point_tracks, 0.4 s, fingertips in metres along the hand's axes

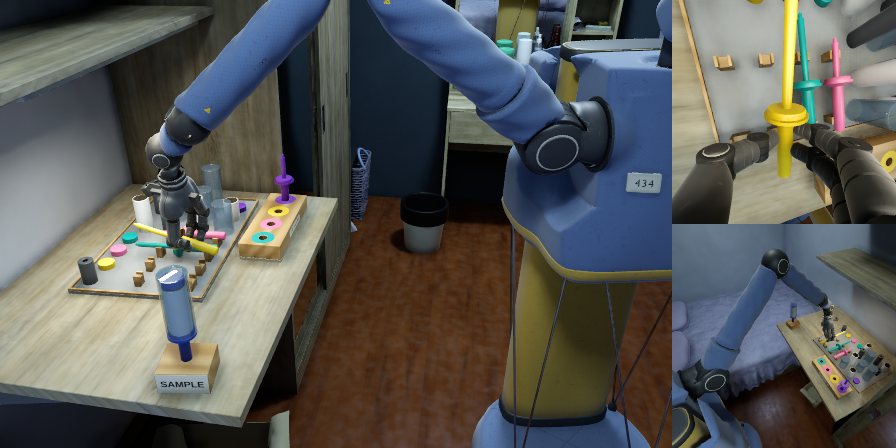R -347 37 1399, 2 72 70, 32 -67 67, 13, tips 0 -17 176, 15 20 178, -15 19 177. Base. Camera 1658, -2 -88 -48
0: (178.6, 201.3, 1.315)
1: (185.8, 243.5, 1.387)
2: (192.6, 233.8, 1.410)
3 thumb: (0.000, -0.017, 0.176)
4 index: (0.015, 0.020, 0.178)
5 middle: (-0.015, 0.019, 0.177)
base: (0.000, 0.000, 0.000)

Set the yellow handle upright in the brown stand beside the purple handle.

0: (203.2, 191.2, 1.330)
1: (205.2, 223.4, 1.425)
2: (210.1, 217.6, 1.435)
3 thumb: (0.000, 0.012, 0.160)
4 index: (0.015, -0.005, 0.167)
5 middle: (-0.015, -0.002, 0.169)
